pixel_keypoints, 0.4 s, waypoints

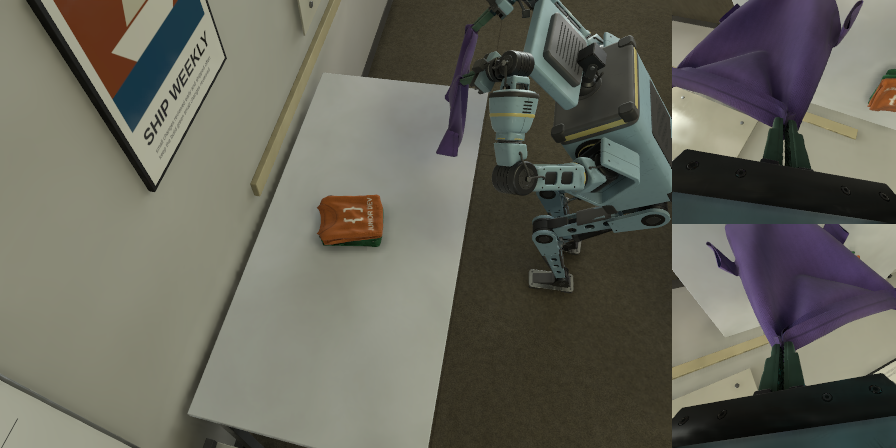R 461 -649 1813, -64 57 51, -2 66 -75, 4. L 396 -441 1685, -45 -4 89, -46 86 -20, 5. Base. Camera 1638, -10 -55 -83

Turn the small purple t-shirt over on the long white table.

R619189542596226548595230553 L605281560581308554584297557
